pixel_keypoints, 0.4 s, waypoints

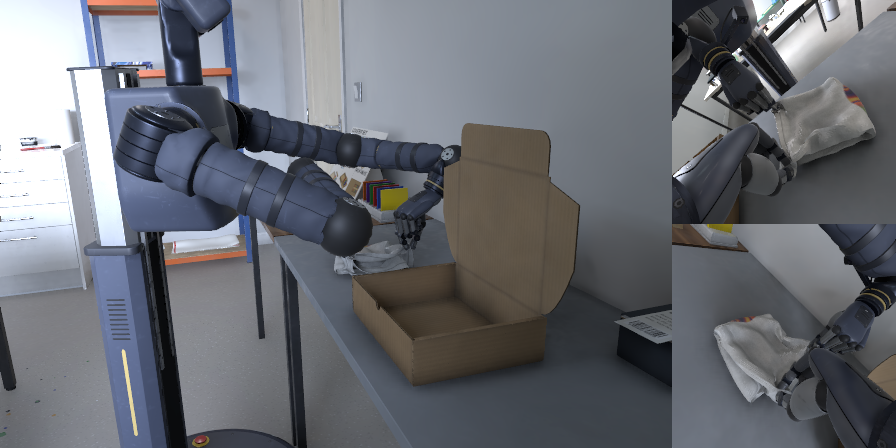R 26 65 1224, 3 97 25, 91 -13 40, 0, tips 13 41 123, 16 54 124, 7 45 63, -10 43 56, -22 42 51. L 177 49 1243, 4 97 25, 96 -10 25, 0, tips 16 -41 123, 17 -55 124, 7 -45 63, -11 -43 56, -22 -42 51. Base. Camera 433, -4 -97 -25

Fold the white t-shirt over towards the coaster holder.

R507447509505523508512520510t506530485i506472485m500500500r500500500l500500500 L571439509574512508568513508t502480491i504521490m500501500r500500500l500500500 B500500500
